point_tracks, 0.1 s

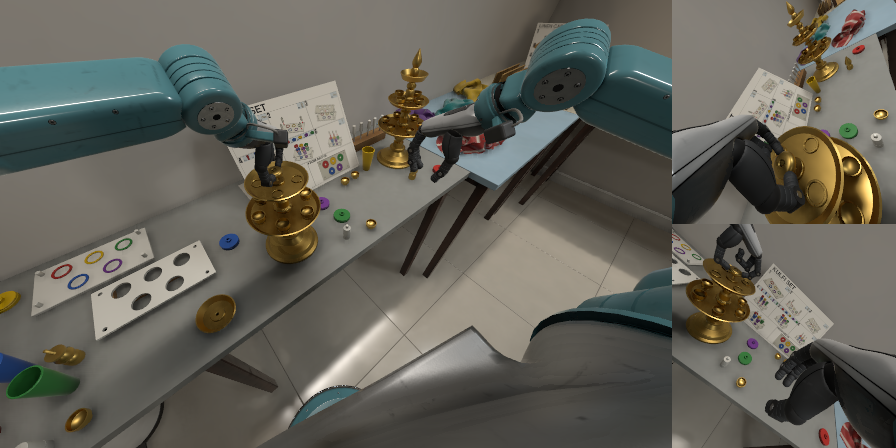R 182 -109 451, -1 64 76, -59 -62 52, 30, tips 15 25 124, 24 70 125, 6 70 125. L -128 -103 473, 0 65 76, -11 76 -64, 17, tips 17 -24 107, 18 -67 107, 6 -45 63. Base. Head -24 50. Camera 528, 0 -65 -76
0: (449.2, 107.0, 0.359)
1: (435.8, 175.4, 0.438)
2: (415.9, 163.0, 0.464)
3: (0.015, 0.025, 0.124)
4: (0.024, 0.070, 0.125)
5: (0.006, 0.070, 0.125)
10: (259.9, 117.1, 0.381)
11: (271.8, 179.9, 0.461)
12: (276.7, 169.0, 0.485)
13: (0.017, -0.024, 0.107)
14: (0.018, -0.067, 0.107)
15: (0.006, -0.045, 0.063)
base: (0.000, 0.000, 0.000)
head: (-0.426, 0.866)

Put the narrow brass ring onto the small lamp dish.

3: (0.015, 0.026, 0.124)
10: (261.2, 122.3, 0.388)
11: (273.7, 181.0, 0.473)
12: (276.6, 174.6, 0.487)
13: (0.017, -0.027, 0.105)
14: (0.019, -0.061, 0.104)
